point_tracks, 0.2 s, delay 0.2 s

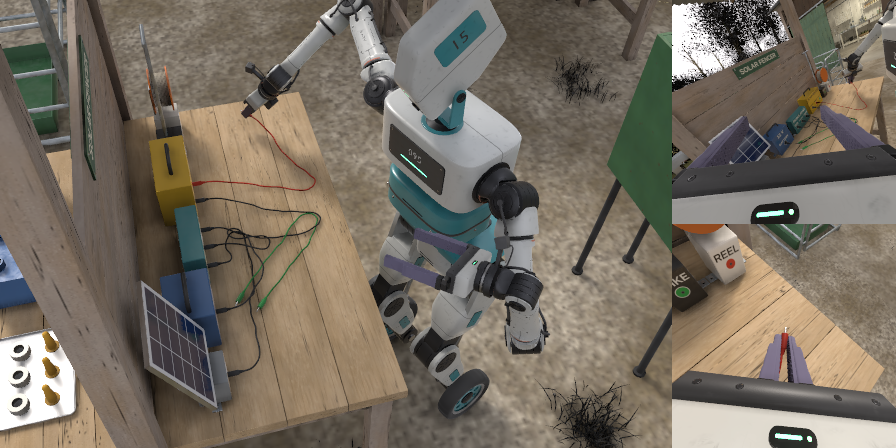R -288 -365 2347, -46 26 85, 60 -61 52, 11. L 146 50 1511, -85 -32 42, 52 -39 76, 128. Base. Camera 1592, 0 -66 -75
0: (260.6, 95.9, 2.245)
1: (243.5, 113.6, 2.339)
2: (249.9, 108.5, 2.355)
10: (457.3, 266.5, 1.460)
11: (420.0, 232.8, 1.567)
12: (388.2, 261.8, 1.455)
base: (0.000, 0.000, 0.000)

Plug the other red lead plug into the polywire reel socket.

0: (243.7, 88.4, 2.263)
1: (224.9, 111.0, 2.341)
2: (227.0, 107.1, 2.354)
10: (457.4, 266.4, 1.460)
11: (420.1, 232.8, 1.567)
12: (388.2, 261.8, 1.455)
